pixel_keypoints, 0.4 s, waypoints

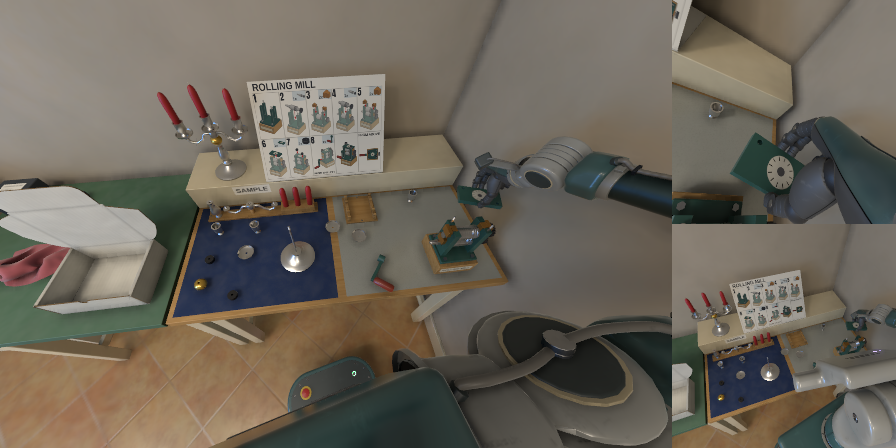R 394 -80 612, 1 57 82, 24 -80 55, 51, tips 15 15 124, 24 80 125, 6 81 125, -10 43 56, -22 41 51. Camera 664, 0 -58 -82

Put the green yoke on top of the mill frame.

R674427386649494408639468402t501523495i498488498m499488497r500500500l500500500
